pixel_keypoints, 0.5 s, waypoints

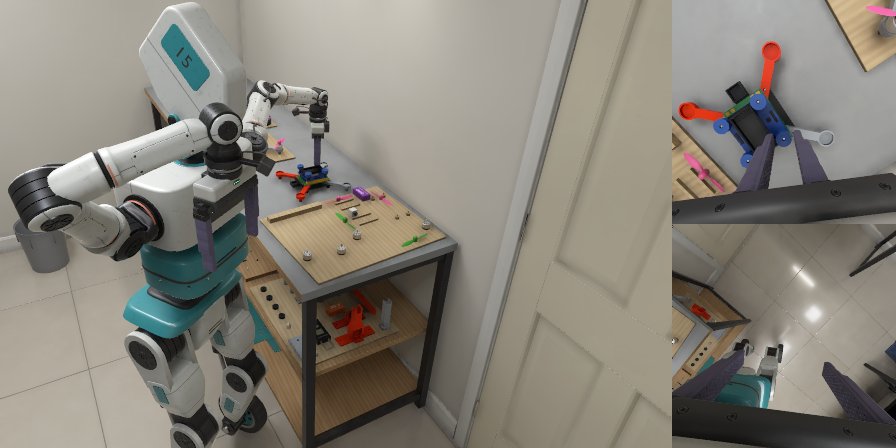R -207 44 1057, -3 84 54, -46 47 -75, 128. L -75 -255 2113, -3 84 55, -5 -55 84, 32. Base. Camera 1020, 3 -84 -54

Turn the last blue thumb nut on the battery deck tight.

R391454500 L481361500477399499483407502 B500500500
